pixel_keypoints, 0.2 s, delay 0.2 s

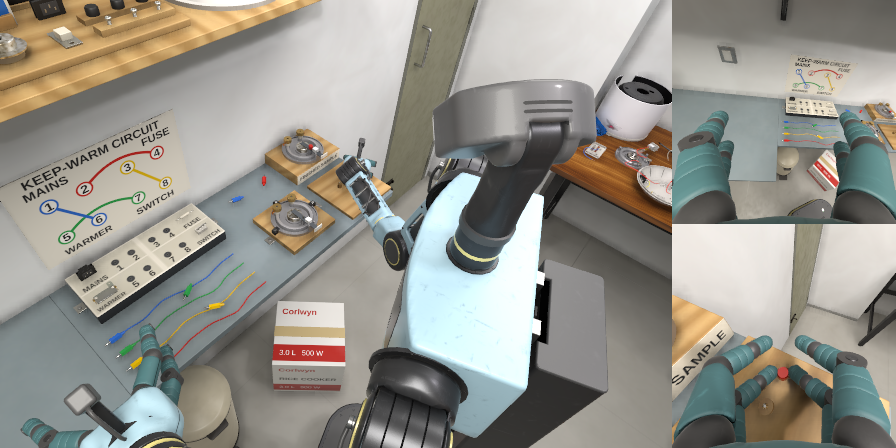R 76 -188 1430, 15 -21 97, 97 23 -10, 22, tips 19 -19 131, 19 19 131, -19 12 130, -19 -15 130. L -246 176 474, -66 -20 73, 67 -60 44, 112, tips 19 66 131, 19 -66 131, -19 -66 131, -19 66 131. Base. Camera 976, 8 -66 -75

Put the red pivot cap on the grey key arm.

R519415496515406497531412496t500501500i500500500m500496499r500503499 L309840500 B500500500
